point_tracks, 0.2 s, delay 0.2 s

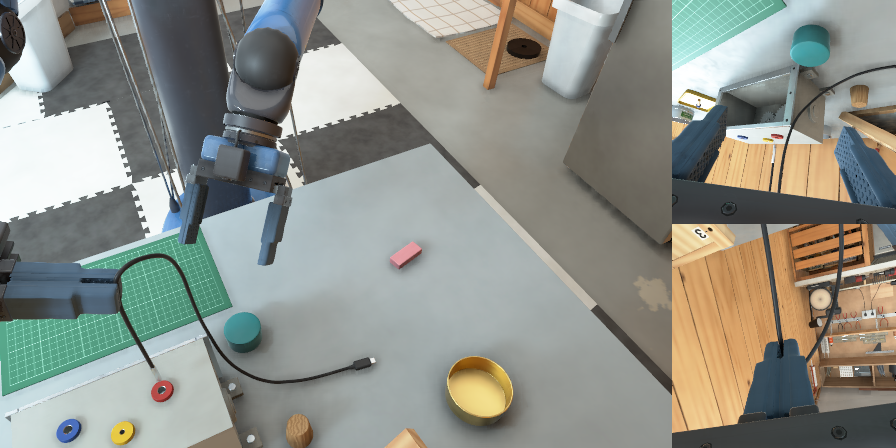R -181 53 398, 97 4 25, -14 -74 66, 3. L -131 24 618, -22 97 6, 95 23 -22, 94. Camera 616, -1 -67 -74
0: (-77.3, 288.6, 0.369)
1: (99.9, 303.0, 0.391)
2: (104.8, 278.4, 0.406)
10: (247.7, 145.7, 0.611)
11: (269.8, 254.7, 0.606)
12: (184.6, 232.0, 0.631)

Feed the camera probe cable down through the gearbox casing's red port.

0: (-78.3, 294.2, 0.368)
1: (99.8, 306.5, 0.391)
2: (104.1, 285.1, 0.404)
10: (247.9, 146.3, 0.612)
11: (270.0, 255.1, 0.607)
12: (184.9, 232.5, 0.631)
